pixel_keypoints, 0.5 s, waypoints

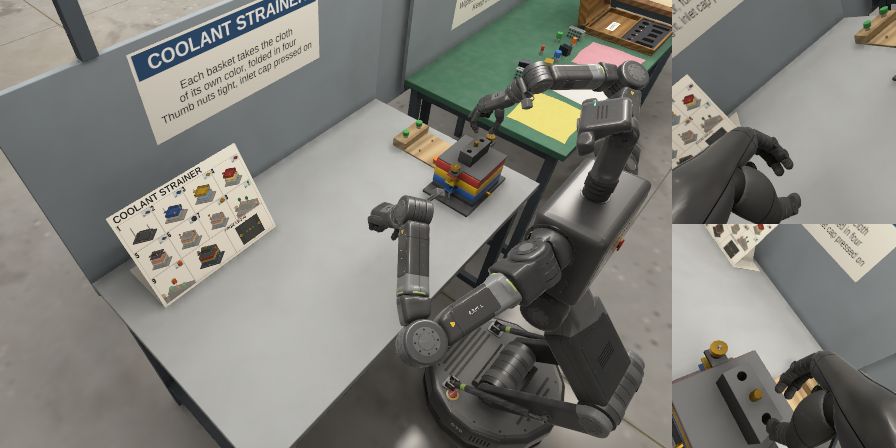R 471 -302 1540, -1 66 75, -96 -22 18, 30, tips 15 24 125, 23 69 125, 6 70 125, -10 40 66, -22 39 59. L 146 21 1348, 7 61 79, 60 60 -52, 28, tips 15 -25 124, 24 -68 125, 6 -69 125, -10 -40 66, -22 -39 59. Base. Camera 1188, 0 -66 -75

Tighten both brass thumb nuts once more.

R664304533661351535649352527t500500500i500500500m500500500r500500499l501500500 L552468500558518498545501502t500500500i500501500m500501500r500500500l501500499 B500500500
